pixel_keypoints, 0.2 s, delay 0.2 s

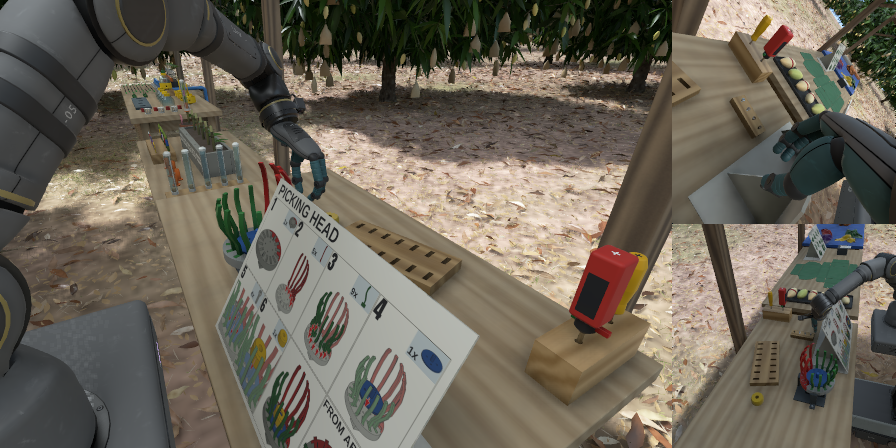R -50 -57 623, -3 90 44, 69 33 -64, 25, tips 12 20 105, 20 58 105, 5 59 105. Base. Camera 479, 0 -89 -46

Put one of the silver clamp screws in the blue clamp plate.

R528427418517523441525547412t500500500i500500500m500500500 B500500500
